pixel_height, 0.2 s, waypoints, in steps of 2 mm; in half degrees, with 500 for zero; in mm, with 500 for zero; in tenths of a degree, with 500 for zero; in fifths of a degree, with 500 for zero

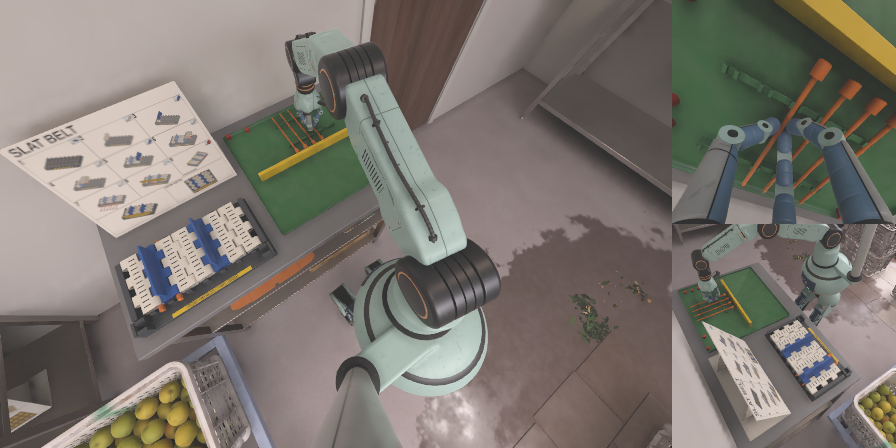R -98 654 683, 0 100 0, -83 0 -56, 8, tips 0 -14 147, 9 6 148, -9 6 148. Base. Head -34 68. Camera 1481, 0 92 38, 100 0 0

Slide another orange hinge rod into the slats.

R310124413500500501492t500502499i498498498m504497499 B500500500 E501500
